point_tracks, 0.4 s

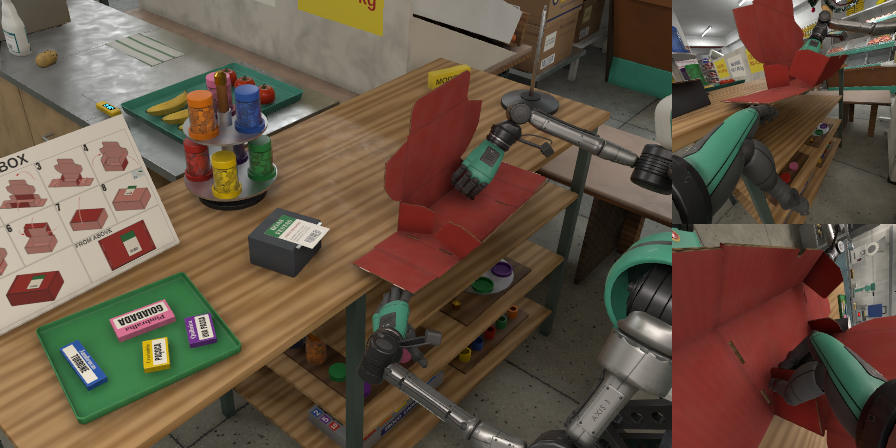R 313 -70 1676, -35 56 75, -45 60 -66, 0, tips 21 27 124, 20 43 123, 5 37 120, -11 43 119, -28 49 109. L 164 208 1414, 49 35 80, 14 87 -47, 96, tips 15 27 114, 21 -122 115, 4 -122 115, -13 -122 112, -28 -117 92. Base. Camera 1820, -1 -82 -58
0: (492.5, 161.9, 1.586)
1: (467.9, 191.2, 1.683)
2: (465.2, 196.1, 1.670)
3: (0.021, 0.027, 0.124)
4: (0.020, 0.043, 0.123)
5: (0.005, 0.037, 0.120)
6: (-0.011, 0.043, 0.119)
7: (-0.028, 0.049, 0.109)
10: (391.1, 311.7, 1.318)
11: (422.2, 354.4, 1.387)
12: (410.9, 300.1, 1.441)
13: (0.015, 0.027, 0.114)
14: (0.021, -0.122, 0.115)
15: (0.004, -0.122, 0.115)
16: (-0.013, -0.122, 0.112)
17: (-0.028, -0.117, 0.092)
base: (0.000, 0.000, 0.000)

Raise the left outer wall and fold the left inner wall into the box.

0: (491.4, 167.0, 1.594)
1: (467.2, 196.5, 1.690)
2: (464.5, 201.3, 1.676)
3: (0.020, 0.066, 0.107)
4: (0.018, 0.029, 0.116)
5: (0.005, 0.038, 0.120)
6: (-0.011, 0.043, 0.120)
10: (397.0, 284.4, 1.289)
11: (424.8, 329.8, 1.362)
12: (413.2, 275.2, 1.415)
13: (0.015, 0.021, 0.118)
14: (0.021, -0.114, 0.120)
15: (0.004, -0.117, 0.119)
16: (-0.013, -0.117, 0.116)
17: (-0.028, -0.111, 0.097)
base: (0.000, 0.000, -0.001)
